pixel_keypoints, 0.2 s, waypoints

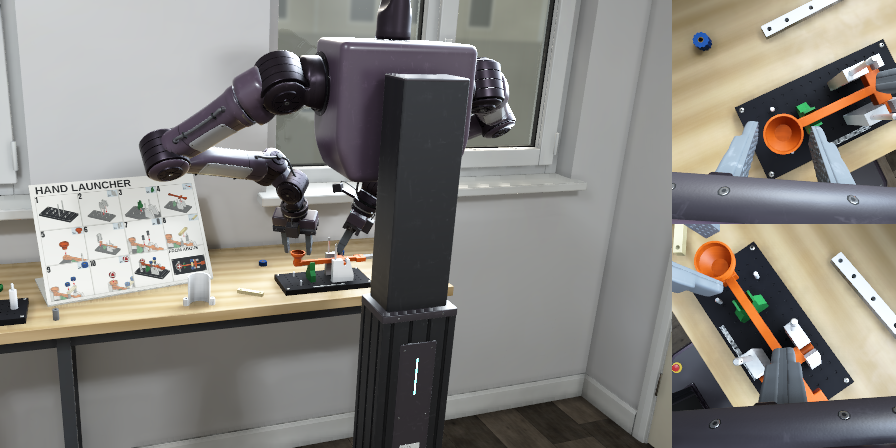R 11 65 1838, -47 82 33, 17 -28 94, 0. L -100 65 1791, 3 75 66, 98 10 -15, 48. Base. Camera 709, 5 -95 -30

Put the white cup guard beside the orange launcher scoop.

R531460496508520485513511506 L455469492476524491441519493 B500500500
